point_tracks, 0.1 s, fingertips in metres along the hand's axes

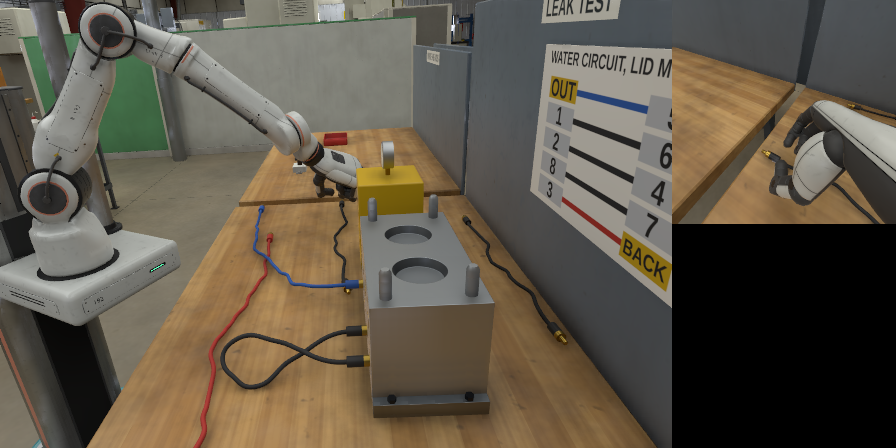R 10 -82 1291, -3 63 78, 99 -11 13, 14, tips 24 41 154, 24 92 157, 9 62 105, -14 57 94, -30 56 85. Base. Camera 464, -6 -92 -38
0: (340.4, 163.7, 1.198)
1: (332.7, 195.1, 1.289)
2: (344.5, 193.9, 1.293)
3 thumb: (0.024, 0.041, 0.154)
4 index: (0.024, 0.092, 0.157)
5 middle: (0.009, 0.062, 0.105)
6 ring: (-0.014, 0.057, 0.094)
7 little: (-0.030, 0.056, 0.085)
base: (0.000, 0.000, 0.000)

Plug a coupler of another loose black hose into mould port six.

0: (340.7, 168.1, 1.204)
1: (333.3, 198.8, 1.295)
2: (345.1, 197.6, 1.299)
3 thumb: (0.024, 0.041, 0.155)
5 middle: (0.008, 0.062, 0.105)
